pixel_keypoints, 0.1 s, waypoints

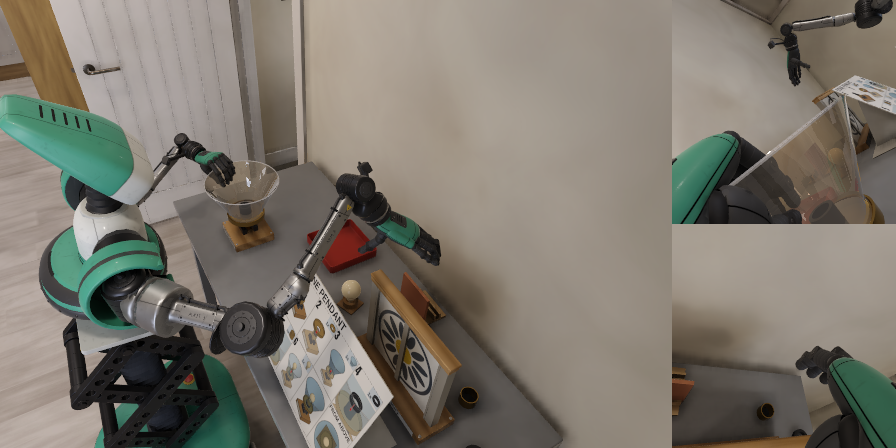R 137 69 1039, -3 74 67, 100 5 -2, 96, tips 15 -33 110, 21 125 111, 4 126 112, -13 127 108, -29 119 90. L -381 -138 1584, 55 82 13, -54 23 81, 0, tips 15 -40 124, 21 -54 124, 3 -53 125, -12 -56 121, -28 -69 109. Base. Camera 1141, 2 -75 -66

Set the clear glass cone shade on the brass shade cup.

R567485499534544500586547500t499500499i500500500m500501500r500500500l499502497 L367394501386439501388436501t501476489i499507497m501505497r500502499l500499500 B500500500
